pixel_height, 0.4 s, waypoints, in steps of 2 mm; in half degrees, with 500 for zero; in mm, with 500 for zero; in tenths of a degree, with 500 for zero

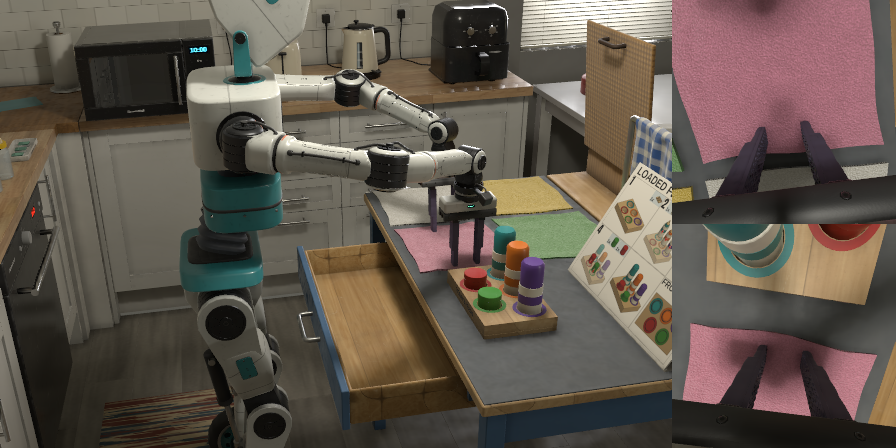R 292 900 1724, 0 100 0, -98 0 -18, 45. L 263 900 1917, 2 99 -10, -98 0 -18, 45. Base. Camera 1776, -1 42 91, 100 3 0

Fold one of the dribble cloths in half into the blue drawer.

R464259436500500500495 L443226437500500501495 B500500500
